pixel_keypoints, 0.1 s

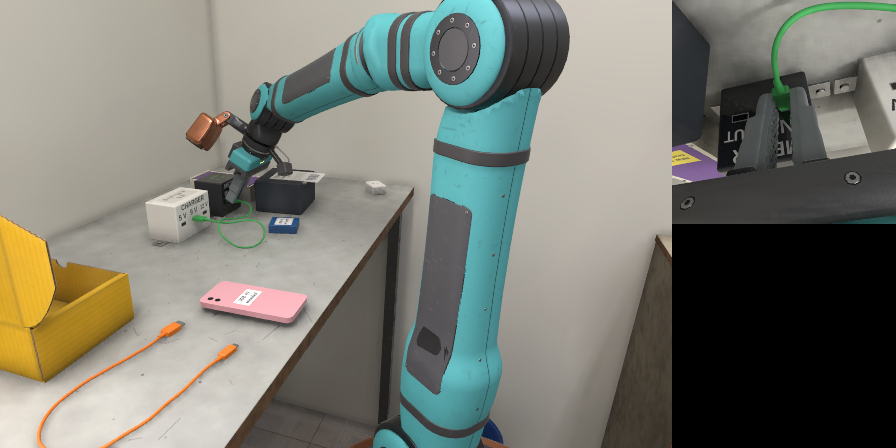R -225 -64 1094, -46 76 46, -34 33 -88, 11. Base. Camera 1248, 1 -93 -36

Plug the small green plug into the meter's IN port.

R416389503397453498393457508
